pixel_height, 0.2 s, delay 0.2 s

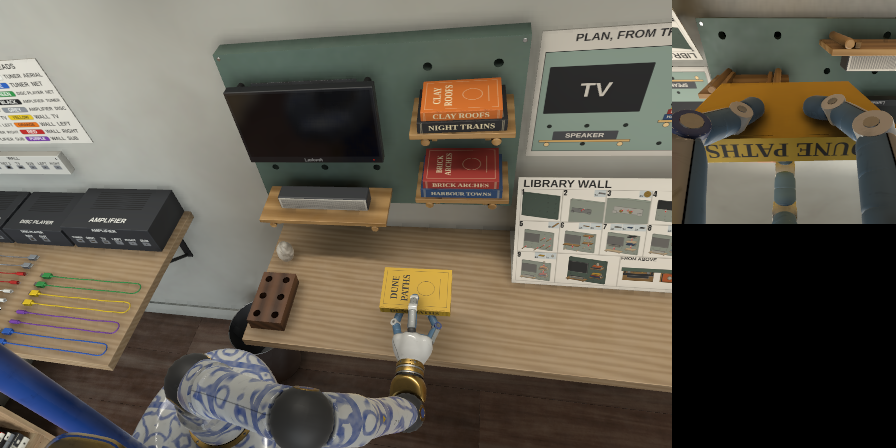R 12 971 620, 19 -4 98, -86 -50 15, 33, tips 0 -27 147, 24 13 148, -16 10 143. Base. Camera 1186, -13 73 67, 98 18 0

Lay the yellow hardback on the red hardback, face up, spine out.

R432267300505501499485t500504499i492507499m513492493 B500500500
